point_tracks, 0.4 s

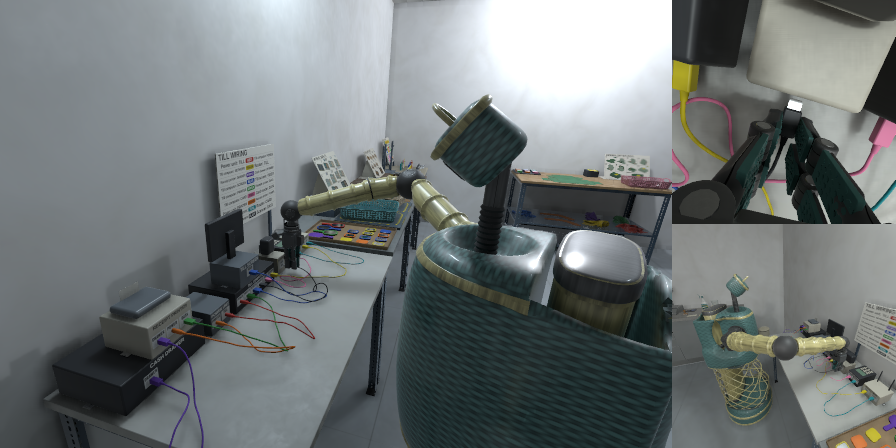R -184 167 1478, -2 95 32, 31 -29 90, 16. Base. Camera 1474, 2 -95 -31
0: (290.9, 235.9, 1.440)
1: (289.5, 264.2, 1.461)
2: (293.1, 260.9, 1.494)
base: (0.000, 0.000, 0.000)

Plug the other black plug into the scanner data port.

0: (288.7, 235.8, 1.442)
1: (288.3, 263.4, 1.471)
2: (290.3, 261.5, 1.489)
